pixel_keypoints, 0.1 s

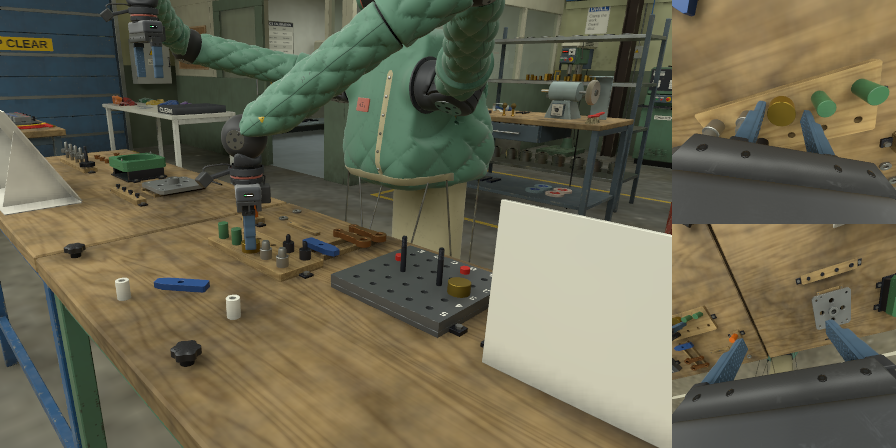R -476 -387 1246, -1 95 31, -64 -24 73, 110. L -177 31 1003, 0 95 31, -22 -30 93, 50. Base. Camera 382, 1 -95 -31

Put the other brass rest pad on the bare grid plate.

R309198500 L412442502414519502416535502 B500500500
